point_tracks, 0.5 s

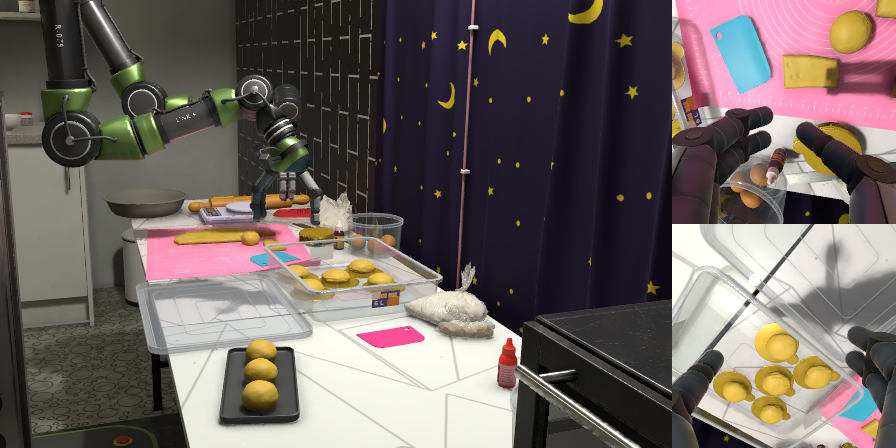R -97 -19 1389, -2 97 22, -92 -11 38, 104, tips 0 -61 146, 12 60 147, -12 60 147. L -130 -77 1825, 3 100 1, -20 -1 98, 19, tips 0 19 145, 12 -18 146, -12 -18 146. Base. Camera 1232, 1 -97 -22
0: (286.2, 152.9, 1.362)
1: (314.5, 216.8, 1.365)
2: (258.4, 210.5, 1.412)
3: (0.000, -0.061, 0.146)
4: (0.012, 0.060, 0.147)
5: (-0.012, 0.060, 0.147)
10: (283.6, 146.9, 1.824)
11: (283.9, 193.5, 1.845)
12: (285.8, 193.0, 1.806)
13: (0.000, 0.019, 0.145)
14: (0.012, -0.018, 0.146)
15: (-0.012, -0.018, 0.146)
base: (0.000, 0.000, 0.000)

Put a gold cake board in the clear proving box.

0: (284.2, 152.5, 1.357)
1: (312.8, 216.5, 1.361)
2: (256.5, 210.3, 1.408)
10: (282.1, 145.9, 1.819)
11: (282.6, 192.6, 1.841)
12: (284.5, 192.1, 1.802)
13: (0.000, 0.018, 0.145)
base: (0.028, 0.015, 0.011)
